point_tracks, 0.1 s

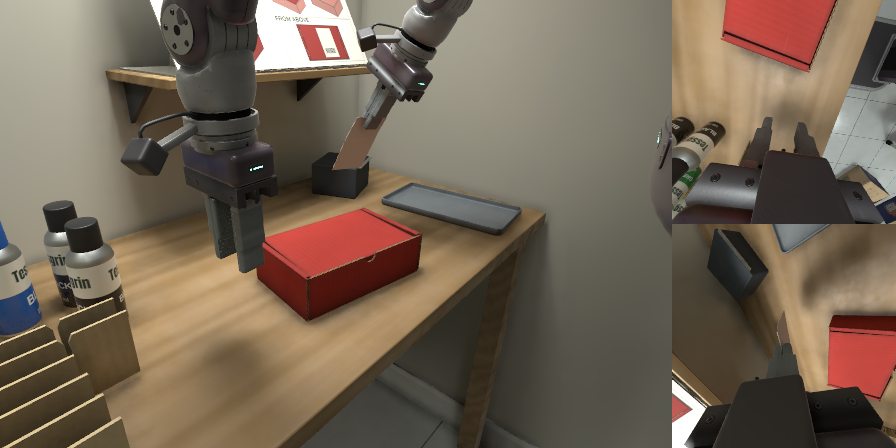R 61 -181 723, -42 65 63, 53 74 -42, 0. L -108 30 460, 1 90 45, 73 30 -61, 34. Base. Camera 347, 2 -91 -41
0: (405.7, 57.4, 0.647)
1: (366.4, 115.9, 0.728)
2: (373.0, 123.3, 0.719)
10: (224.1, 144.2, 0.406)
11: (252.7, 258.7, 0.443)
12: (224.3, 242.3, 0.476)
base: (0.000, 0.000, 0.000)

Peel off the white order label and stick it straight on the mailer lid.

0: (403.1, 66.3, 0.605)
1: (357.3, 122.8, 0.687)
2: (363.0, 131.4, 0.679)
10: (224.2, 144.2, 0.406)
11: (252.8, 258.7, 0.443)
12: (224.4, 242.2, 0.476)
